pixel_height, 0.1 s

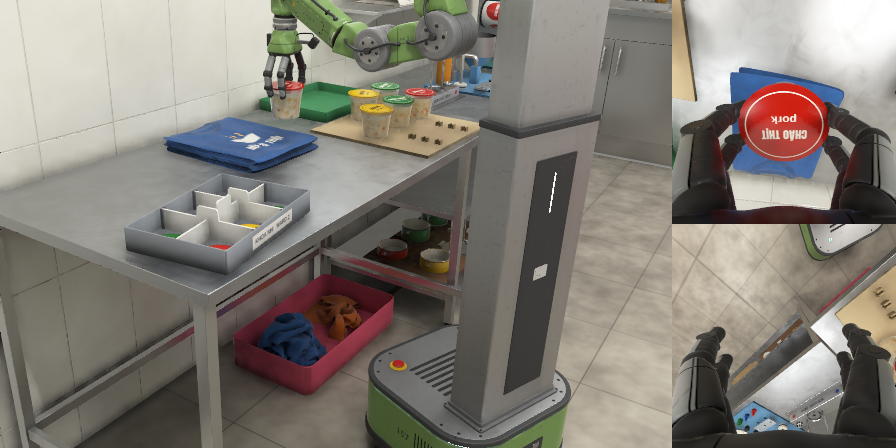R 624 401 2161, 0 100 0, -98 0 -22, 126, tips 18 -74 147, 18 74 147, -18 74 147, -18 -74 147. L -118 425 1806, 0 100 1, -41 1 -91, 75, tips 18 48 147, 18 -44 147, -18 -44 147, -18 43 147. Base. Camera 610, 1 40 91, 100 -2 0

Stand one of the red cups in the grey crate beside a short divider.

R540058210500500500500i500500500m500500500 L272093186499500500485t500485499i500528495m500527495r500473495 B500500500
